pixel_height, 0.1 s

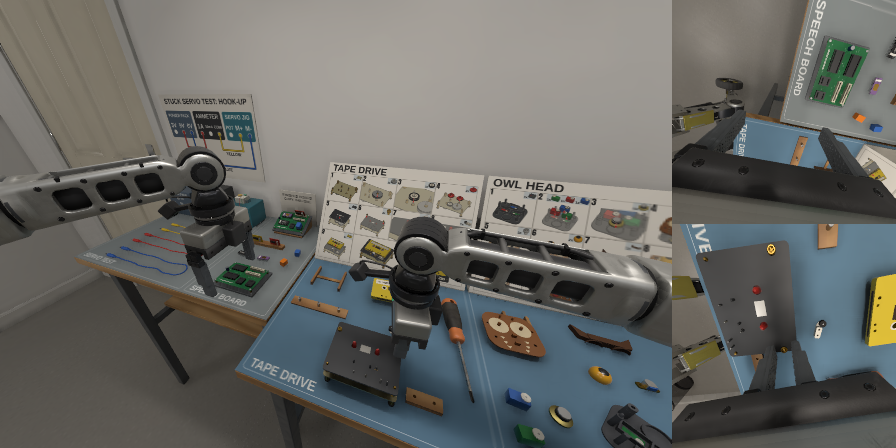R 113 377 244, 0 100 -1, 22 0 98, 21. L -212 305 352, 0 100 0, 33 0 94, 102. Base. Camera 437, 0 49 87, 100 0 0

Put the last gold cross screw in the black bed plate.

R399342060500500500499 L231269132
